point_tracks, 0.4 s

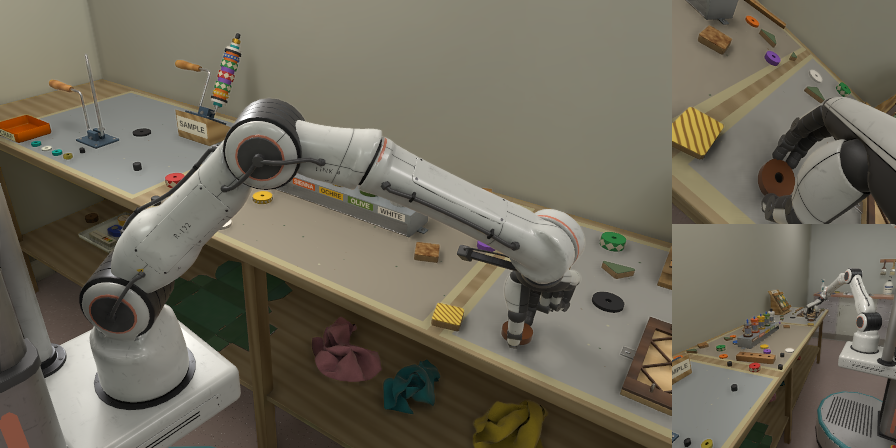R 333 187 1046, 0 86 51, 44 -45 78, 46, tips 21 32 176, 34 99 178, 9 100 178, -14 60 80, -31 59 72. Base. Camera 1518, 1 -86 -50
0: (528.7, 271.3, 0.985)
1: (513.6, 336.1, 1.020)
2: (520.5, 314.7, 1.072)
3: (0.021, 0.032, 0.176)
4: (0.034, 0.099, 0.178)
5: (0.009, 0.100, 0.178)
6: (-0.014, 0.060, 0.080)
7: (-0.031, 0.059, 0.072)
base: (0.000, 0.000, 0.000)

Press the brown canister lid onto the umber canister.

0: (503.6, 226.9, 1.004)
1: (490.3, 290.0, 1.044)
2: (496.3, 275.3, 1.084)
3: (0.022, 0.050, 0.173)
4: (0.033, 0.089, 0.176)
5: (0.009, 0.091, 0.175)
6: (-0.015, 0.060, 0.080)
7: (-0.030, 0.059, 0.073)
